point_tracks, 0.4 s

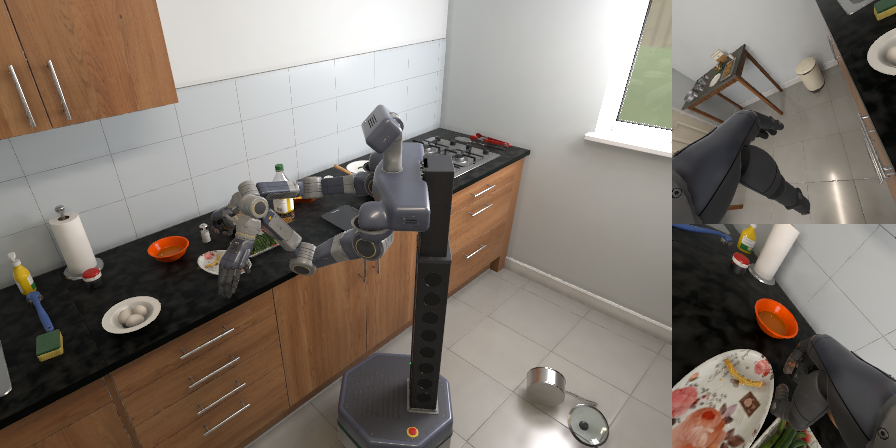R -451 42 1704, -9 86 50, -95 -23 21, 7, tips 17 31 106, 18 63 108, 7 43 75, -10 40 66, -22 39 60. L -308 173 1320, 3 85 52, 49 -47 74, 96, tips 15 12 123, 21 -106 124, 4 -106 125, -13 -107 122, -28 -104 102. Base. Camera 982, -4 -87 -50
0: (219.2, 207.0, 1.643)
1: (223.6, 234.5, 1.701)
2: (217.4, 232.9, 1.706)
3: (0.017, 0.031, 0.106)
4: (0.018, 0.063, 0.108)
5: (0.007, 0.043, 0.075)
6: (-0.010, 0.040, 0.066)
7: (-0.022, 0.039, 0.060)
10: (228.1, 247.3, 1.258)
11: (246.4, 269.4, 1.363)
12: (221.3, 290.8, 1.277)
13: (0.015, 0.012, 0.123)
14: (0.021, -0.106, 0.124)
15: (0.004, -0.106, 0.125)
16: (-0.013, -0.107, 0.122)
17: (-0.028, -0.104, 0.102)
base: (0.000, 0.000, 0.000)

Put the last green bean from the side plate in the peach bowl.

0: (238.2, 186.0, 1.634)
1: (235.9, 213.9, 1.691)
2: (229.7, 211.2, 1.694)
7: (-0.021, 0.039, 0.060)
10: (228.2, 247.3, 1.258)
11: (246.5, 269.4, 1.363)
12: (221.4, 290.7, 1.277)
